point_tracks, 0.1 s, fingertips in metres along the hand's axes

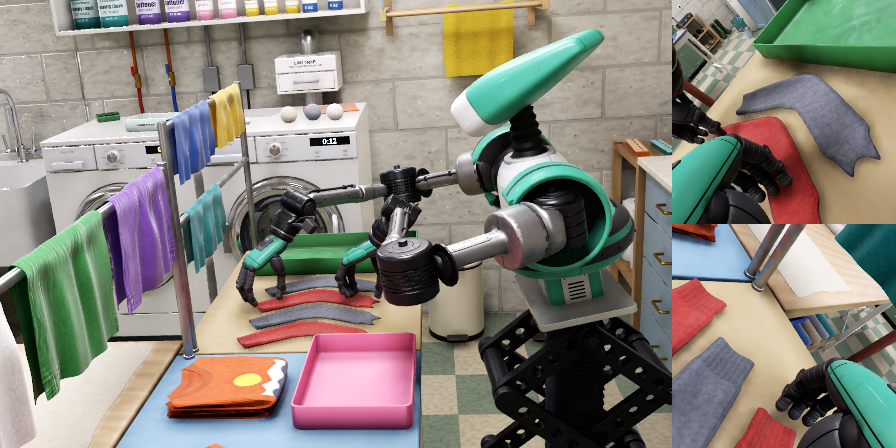R -156 164 1742, 8 95 29, -90 19 -40, 44, tips 15 17 124, 21 76 125, 4 77 125, -12 77 122, -27 79 109. L 66 148 1726, 8 96 29, 85 8 -52, 44, tips 15 -17 124, 21 -76 125, 4 -77 125, -12 -78 122, -27 -79 110. Base. Camera 675, -8 -95 -29
0: (259.5, 245.4, 1.707)
1: (278.6, 293.0, 1.755)
2: (251.7, 299.6, 1.729)
3 thumb: (0.015, 0.017, 0.124)
4 index: (0.021, 0.076, 0.125)
5 middle: (0.004, 0.077, 0.125)
6 ring: (-0.012, 0.077, 0.122)
7 little: (-0.027, 0.079, 0.109)
10: (361.0, 238.4, 1.691)
11: (377.6, 291.8, 1.709)
12: (352.2, 288.0, 1.742)
13 thumb: (0.015, -0.017, 0.124)
14 index: (0.021, -0.076, 0.125)
15 middle: (0.004, -0.077, 0.125)
16 ring: (-0.012, -0.078, 0.122)
17 little: (-0.027, -0.079, 0.110)
base: (0.000, 0.000, 0.000)

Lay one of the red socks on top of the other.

0: (260.0, 247.8, 1.708)
1: (279.1, 295.3, 1.756)
2: (252.2, 302.0, 1.730)
3 thumb: (0.015, 0.016, 0.124)
4 index: (0.021, 0.076, 0.126)
10: (361.3, 240.6, 1.694)
11: (377.9, 293.9, 1.711)
12: (352.5, 290.1, 1.744)
13 thumb: (0.015, -0.016, 0.124)
14 index: (0.021, -0.076, 0.126)
16 ring: (-0.012, -0.077, 0.122)
